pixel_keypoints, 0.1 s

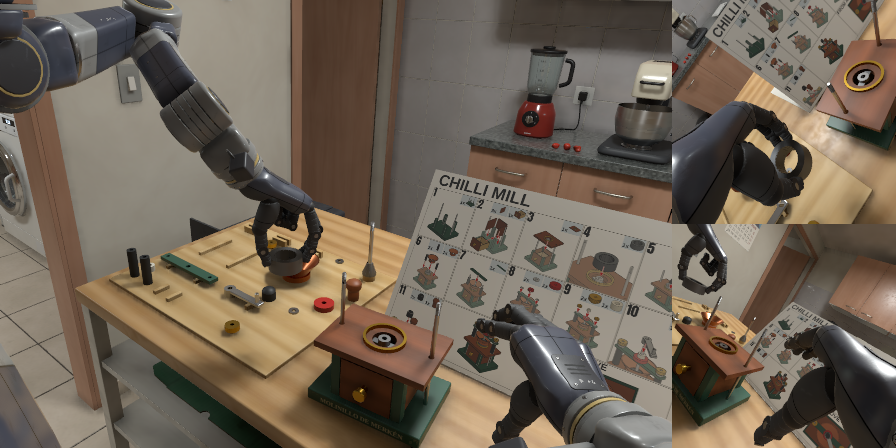R 172 166 528, -19 43 88, 3 -90 44, 96, tips 15 -12 123, 21 106 124, 4 106 125, -13 107 122, -28 104 102. L -73 46 728, -4 92 40, -90 14 -41, 42, tips 15 -16 124, 23 -74 126, 6 -74 125, -10 -43 56, -22 -41 51. Base. Camera 1392, 3 -92 -40

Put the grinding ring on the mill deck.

R723696500 L476410448461536455490527451t501484497i499508499m500507498r500500500l500500500 B500500500
